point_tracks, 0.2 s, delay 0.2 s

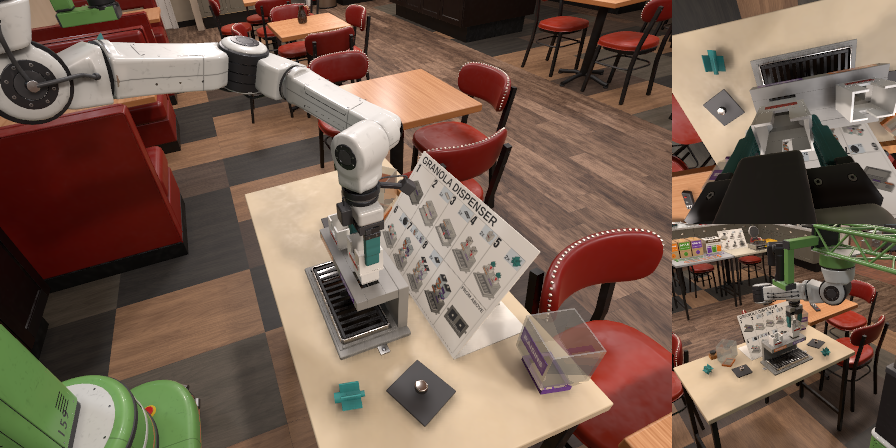R 57 45 799, 9 77 63, -33 -58 75, 69. Base. Camera 1549, -9 -77 -63
0: (360.5, 197.5, 0.723)
1: (371.8, 259.3, 0.766)
2: (355.1, 232.2, 0.833)
base: (0.000, 0.000, 0.000)

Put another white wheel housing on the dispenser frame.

0: (359.7, 203.0, 0.730)
1: (370.0, 262.2, 0.777)
2: (355.3, 238.1, 0.836)
